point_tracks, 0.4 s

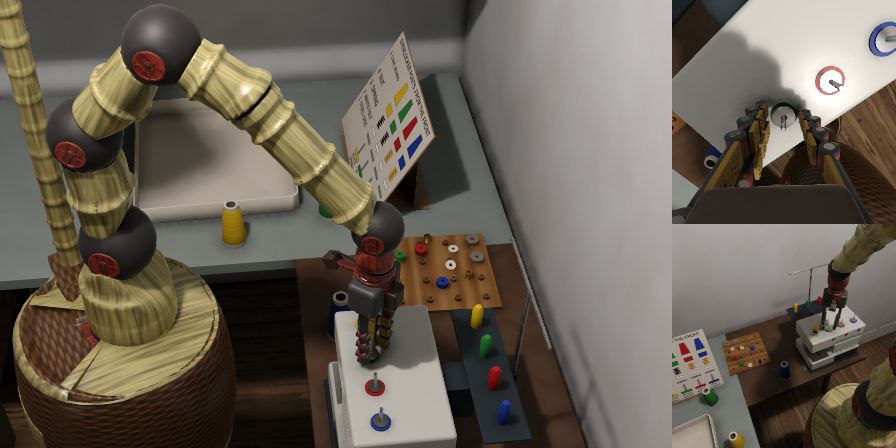R 59 207 1640, -1 72 69, -50 59 -63, 36. Base. Camera 1521, 0 -73 -69
0: (372.5, 296.9, 1.558)
1: (377.5, 333.0, 1.658)
2: (361.7, 355.1, 1.623)
base: (0.000, 0.000, 0.000)

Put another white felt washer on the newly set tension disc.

0: (385.7, 256.6, 1.535)
1: (387.3, 296.7, 1.634)
2: (377.8, 316.3, 1.602)
